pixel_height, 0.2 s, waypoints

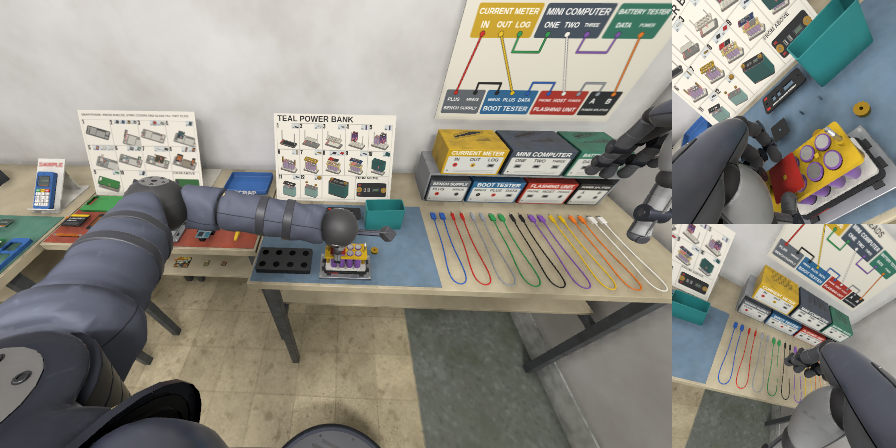R 316 180 223, 0 100 0, 34 0 94, 96, tips 15 -12 123, 21 106 124, 4 106 125, -13 107 122, -28 104 102. L 4 538 432, -10 100 0, -2 0 -100, 22, tips 17 -21 107, 17 -71 108, 6 -45 63, -10 -43 56, -22 -42 51. Base. Camera 620, 0 71 70, 100 0 0

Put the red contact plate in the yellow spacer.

R617194440 L336249080500500500485t500494498i501507498m500500500r500501500l501500501 B500500500
